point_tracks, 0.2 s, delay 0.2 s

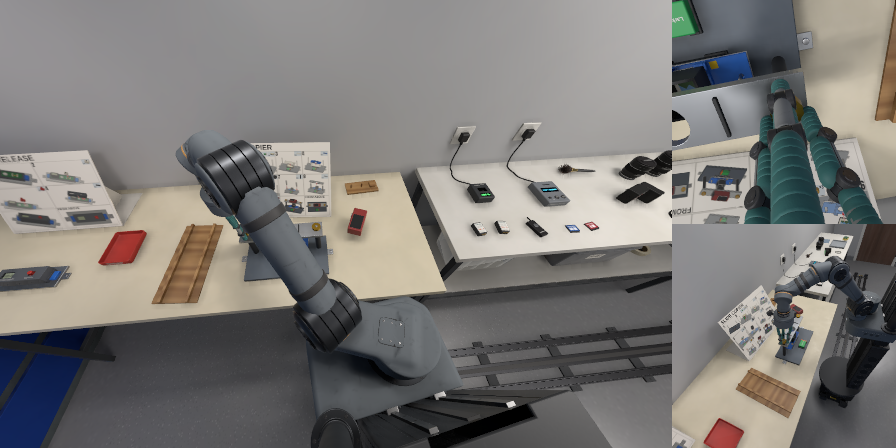R -301 24 740, 0 59 81, -79 50 -36, 28. Base. Head -13 54. Camera 759, 0 -59 -80
0: (230.1, 206.6, 0.643)
1: (250.6, 226.6, 0.748)
2: (237.1, 233.9, 0.731)
base: (0.000, 0.000, 0.000)
head: (-0.233, 0.935)

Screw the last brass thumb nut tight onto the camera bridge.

0: (229.5, 206.9, 0.643)
1: (248.6, 223.8, 0.756)
2: (238.4, 237.6, 0.723)
